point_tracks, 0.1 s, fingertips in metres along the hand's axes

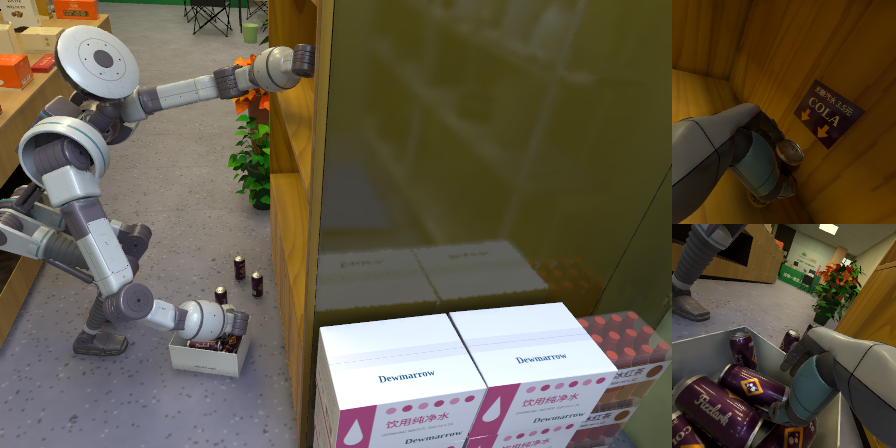R -489 442 1978, -31 67 68, -19 -74 65, 58, tips 21 19 153, 30 97 155, 6 97 154. L 119 -460 1547, 81 55 19, -18 55 -82, 49, tips 21 -22 153, 29 -91 154, 6 -93 154. Base. Camera 1657, 7 -82 -56
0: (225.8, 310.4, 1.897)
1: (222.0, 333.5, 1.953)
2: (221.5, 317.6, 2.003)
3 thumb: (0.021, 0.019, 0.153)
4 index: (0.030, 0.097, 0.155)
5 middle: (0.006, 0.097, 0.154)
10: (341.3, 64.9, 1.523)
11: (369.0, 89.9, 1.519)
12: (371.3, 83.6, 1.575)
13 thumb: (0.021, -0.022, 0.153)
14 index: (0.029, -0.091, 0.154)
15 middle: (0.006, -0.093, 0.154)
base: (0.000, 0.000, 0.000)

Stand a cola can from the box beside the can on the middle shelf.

0: (225.5, 313.8, 1.910)
1: (222.0, 336.6, 1.967)
2: (221.6, 320.6, 2.017)
3 thumb: (0.021, 0.018, 0.153)
5 middle: (0.006, 0.098, 0.155)
10: (351.3, 66.2, 1.534)
11: (379.0, 90.4, 1.536)
12: (380.5, 85.4, 1.580)
13 thumb: (0.024, -0.052, 0.146)
14 index: (0.030, -0.073, 0.150)
15 middle: (0.006, -0.082, 0.151)
